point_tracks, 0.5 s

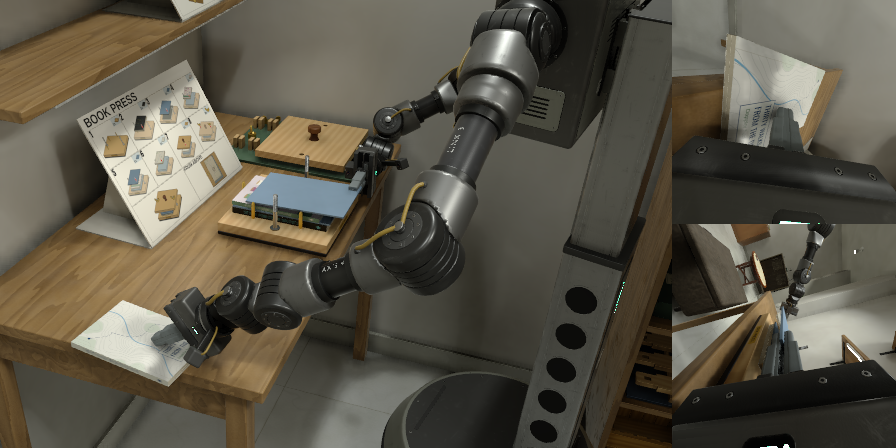R 41 -78 1650, -29 47 -83, 2 -87 -50, 4. L -302 196 1253, -78 33 53, -52 -82 -24, 0. Base. Camera 854, 6 -86 -51
0: (366.5, 167.0, 1.750)
1: (352.8, 193.2, 1.656)
2: (353.2, 183.9, 1.644)
10: (207.5, 318.7, 1.190)
11: (156.4, 332.4, 1.251)
12: (163.1, 341.5, 1.256)
base: (0.000, 0.000, 0.000)

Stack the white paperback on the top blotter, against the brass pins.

0: (365.8, 167.7, 1.751)
1: (351.8, 199.8, 1.665)
2: (352.6, 178.8, 1.638)
10: (277.2, 322.9, 1.194)
11: (221.8, 339.6, 1.250)
12: (228.5, 348.3, 1.256)
